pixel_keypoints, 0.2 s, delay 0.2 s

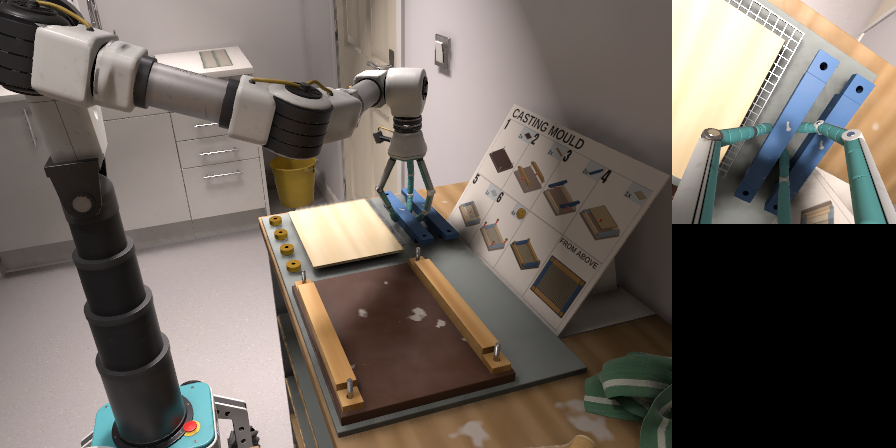R 162 -20 1261, 6 88 47, 96 -18 22, 42, tips 0 -27 200, 23 14 200, -24 14 200. Base. Camera 1459, -6 -88 -47

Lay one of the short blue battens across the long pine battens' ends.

R570412500559488501580482499t500505499i494496499m506496499 B500500500
